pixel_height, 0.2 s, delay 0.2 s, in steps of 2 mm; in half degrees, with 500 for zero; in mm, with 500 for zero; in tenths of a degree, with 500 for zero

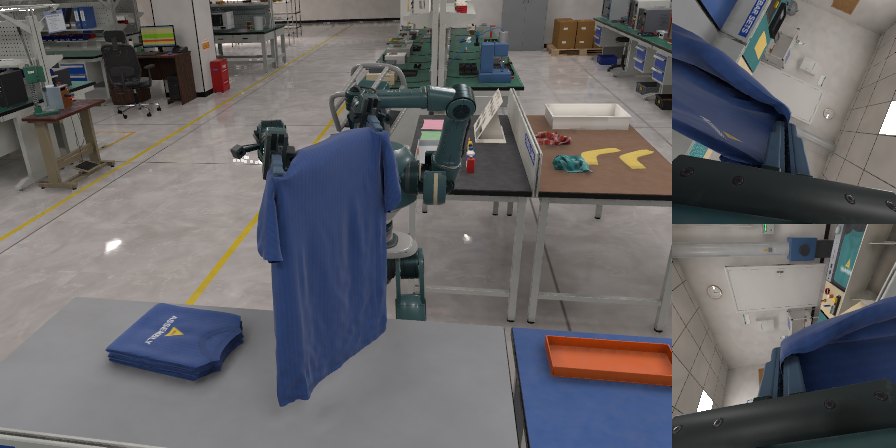R -141 398 1153, 14 19 -97, -20 97 16, 3. L 91 398 1474, 23 19 -95, 22 -97 -14, 2. Base. Camera 1875, -2 41 91, 100 4 0

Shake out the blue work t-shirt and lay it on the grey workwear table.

R277174738500500500497 L376129739500500500498 B502515518
